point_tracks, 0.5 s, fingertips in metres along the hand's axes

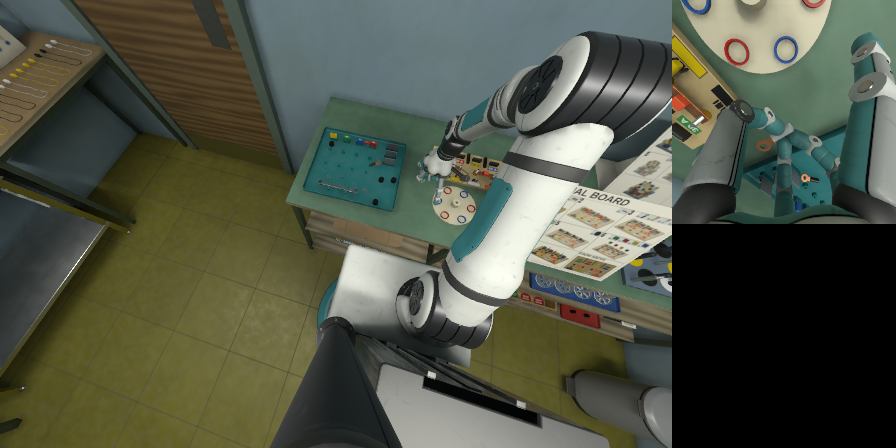R 358 -177 868, 1 34 94, -98 -20 8, 9, tips 0 -12 133, 101 -33 138, 8 10 133, -7 11 133, -102 -33 138. Base. Camera 818, 0 -36 -93
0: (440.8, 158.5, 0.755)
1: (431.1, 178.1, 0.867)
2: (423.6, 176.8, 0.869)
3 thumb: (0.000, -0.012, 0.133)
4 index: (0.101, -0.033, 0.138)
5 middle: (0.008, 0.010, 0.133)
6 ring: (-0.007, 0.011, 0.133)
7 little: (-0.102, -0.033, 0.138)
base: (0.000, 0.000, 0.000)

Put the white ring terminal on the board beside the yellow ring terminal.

0: (481.2, 154.3, 0.769)
1: (466.4, 173.7, 0.881)
2: (461.1, 172.6, 0.883)
3 thumb: (0.000, -0.010, 0.131)
5 middle: (0.007, 0.008, 0.131)
6 ring: (-0.006, 0.008, 0.131)
